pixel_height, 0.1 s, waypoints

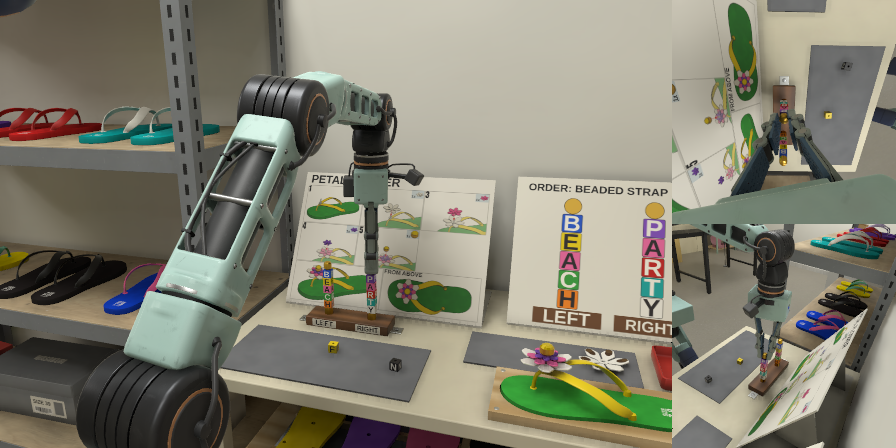R 58 366 1031, -1 100 0, -8 0 -100, 15. Base. Camera 502, -1 27 96, 100 3 0

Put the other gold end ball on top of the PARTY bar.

R371261133501551500495 B500500500
